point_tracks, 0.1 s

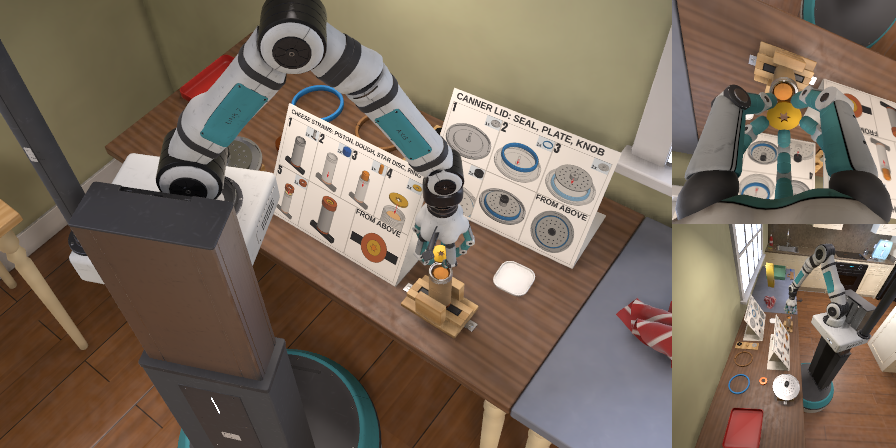R 221 59 1545, 9 62 78, -26 -74 62, 41, tips 0 -28 146, 26 -8 146, 17 23 146, -17 23 146, -27 -9 146. Base. Camera 1483, -9 -62 -78
0: (441.2, 215.5, 1.452)
1: (445.2, 262.4, 1.527)
2: (435.1, 240.1, 1.564)
3: (0.000, -0.028, 0.146)
4: (0.026, -0.008, 0.146)
5: (0.017, 0.023, 0.146)
6: (-0.017, 0.023, 0.146)
7: (-0.027, -0.009, 0.146)
base: (0.000, 0.000, 0.000)

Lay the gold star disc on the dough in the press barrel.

0: (441.0, 222.5, 1.470)
1: (443.8, 265.7, 1.550)
2: (436.4, 249.0, 1.578)
3: (0.000, -0.026, 0.146)
4: (0.023, -0.007, 0.145)
5: (0.016, 0.022, 0.146)
6: (-0.015, 0.021, 0.145)
7: (-0.024, -0.008, 0.145)
